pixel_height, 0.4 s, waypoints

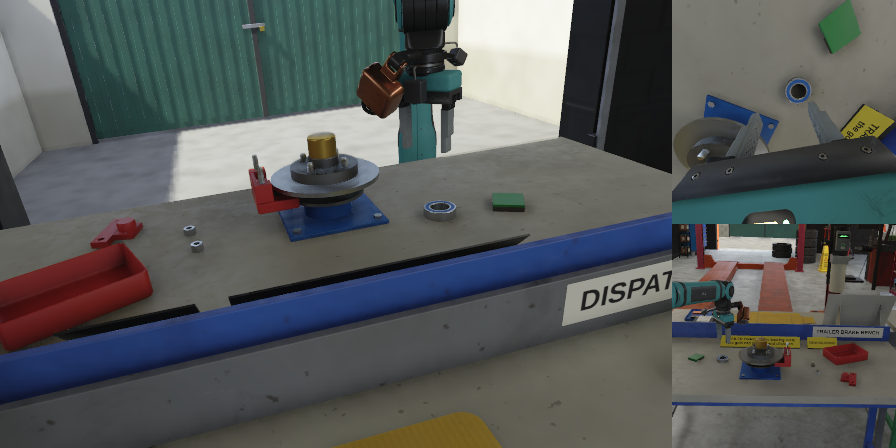R 138 241 833, 1 100 0, 79 -1 -61, 64. Camera 371, -3 42 91, 100 8 0

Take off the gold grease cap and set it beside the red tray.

R330117183500549501499
